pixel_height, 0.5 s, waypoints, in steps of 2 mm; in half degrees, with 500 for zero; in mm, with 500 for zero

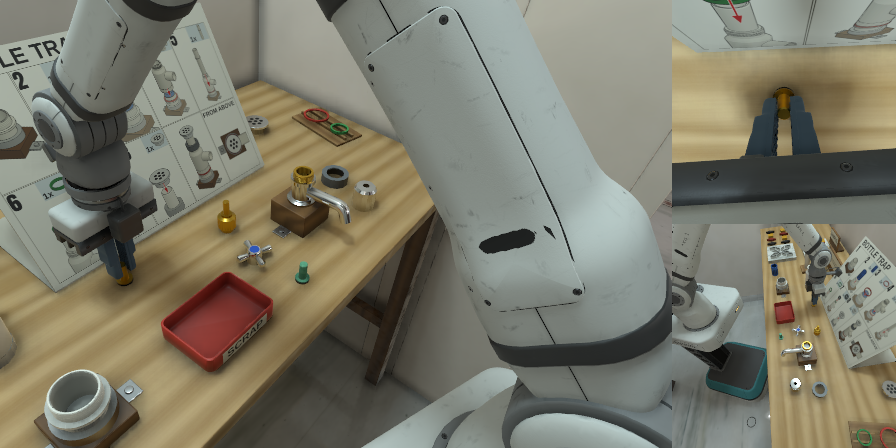R -237 479 431, -1 100 0, 53 0 85, 10. Camera 1332, 8 65 76, 99 -12 0

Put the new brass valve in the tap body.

R124212469500500500490
